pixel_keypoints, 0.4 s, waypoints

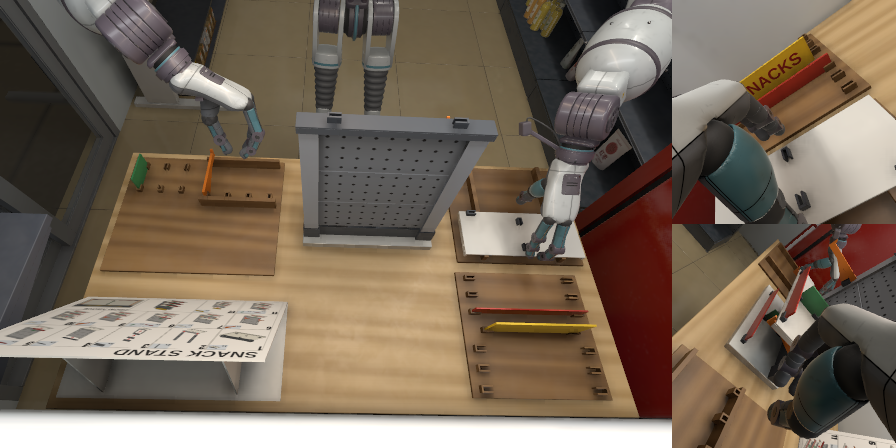R -203 -159 736, -1 74 67, 100 1 -1, 18, tips 22 39 154, 30 77 154, 6 76 154. L 436 4 817, -4 47 88, 2 -88 47, 118, tips 21 13 152, 30 -123 156, 6 -129 154. Base. Camera 1639, 4 -46 -89

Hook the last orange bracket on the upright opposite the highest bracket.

R353349633359421619375421619t500499500i500500500m500500500 L721458500684460502698545498t500500500i500495498m500500500 B500500500
